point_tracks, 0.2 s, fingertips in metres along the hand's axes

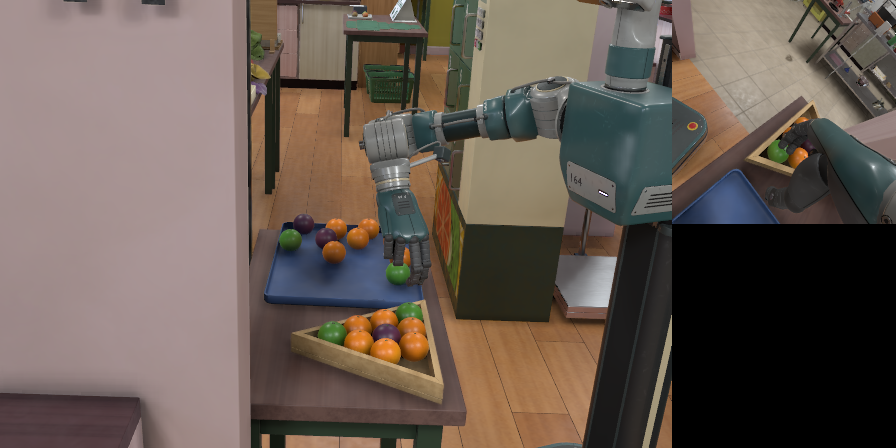R 124 75 1306, -4 86 50, 31 49 -81, 54, tips 15 12 124, 24 81 125, 6 81 125, -10 40 66, -21 39 59. Camera 1419, 3 -93 -37
0: (412.7, 206.0, 1.246)
1: (398.1, 255.2, 1.337)
2: (414.6, 278.3, 1.276)
3 thumb: (0.015, 0.012, 0.124)
4 index: (0.024, 0.081, 0.125)
5 middle: (0.006, 0.081, 0.125)
6 ring: (-0.010, 0.040, 0.066)
7 little: (-0.021, 0.039, 0.059)

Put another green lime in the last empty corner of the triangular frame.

0: (405.8, 196.4, 1.307)
1: (393.1, 249.0, 1.389)
2: (412.2, 266.7, 1.327)
4 index: (0.024, 0.080, 0.125)
